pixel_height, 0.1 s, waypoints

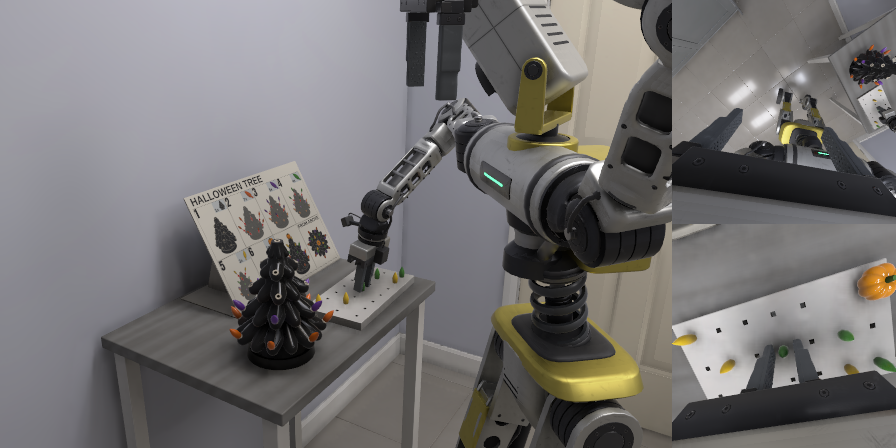R 62 632 1341, -15 98 10, 56 0 83, 26. L 104 78 691, 0 100 0, -14 0 99, 110. Base. Camera 669, 0 34 94, 100 0 0

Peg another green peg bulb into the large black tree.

R361283038499500500474 L429081590 B500500500
